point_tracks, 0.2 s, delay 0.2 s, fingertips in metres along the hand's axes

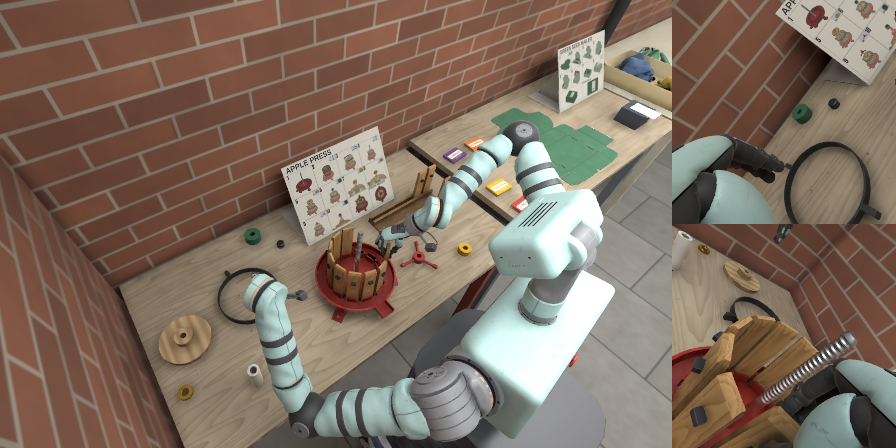R 150 80 1096, -7 66 75, -98 -17 6, 7, tips 13 28 104, 18 47 105, 4 48 105. L -177 188 946, -3 64 77, 43 70 -57, 81, tips 13 10 103, 18 -89 104, 3 -90 105. Base. Camera 1092, 3 -65 -76
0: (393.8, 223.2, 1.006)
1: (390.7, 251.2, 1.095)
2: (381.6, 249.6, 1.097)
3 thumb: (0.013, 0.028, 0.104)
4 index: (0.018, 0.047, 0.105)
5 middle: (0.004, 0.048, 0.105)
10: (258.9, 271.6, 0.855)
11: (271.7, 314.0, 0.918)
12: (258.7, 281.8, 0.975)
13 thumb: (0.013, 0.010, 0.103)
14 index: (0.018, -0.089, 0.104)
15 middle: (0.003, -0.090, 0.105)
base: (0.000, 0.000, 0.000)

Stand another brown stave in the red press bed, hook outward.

0: (393.4, 225.6, 1.012)
1: (389.2, 252.8, 1.102)
2: (382.5, 251.6, 1.103)
3 thumb: (0.014, 0.038, 0.101)
4 index: (0.017, 0.040, 0.102)
5 middle: (0.003, 0.044, 0.103)
10: (258.8, 271.6, 0.855)
11: (271.7, 314.1, 0.918)
12: (258.6, 281.8, 0.975)
